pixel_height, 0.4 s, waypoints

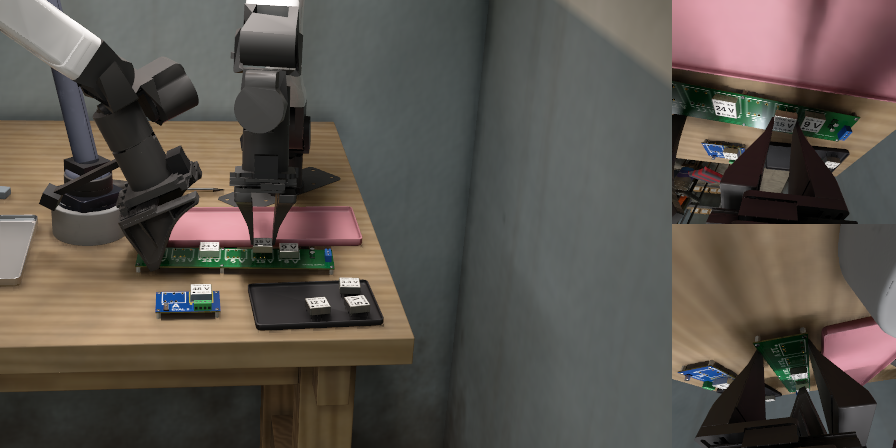R -203 621 1278, 42 90 3, -7 0 100, 54. L -65 600 1300, 1 97 -26, 100 1 7, 24. Camera 636, 2 41 91, 100 -5 0

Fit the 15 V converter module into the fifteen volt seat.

R152251015500500500490 L262237033500500500490
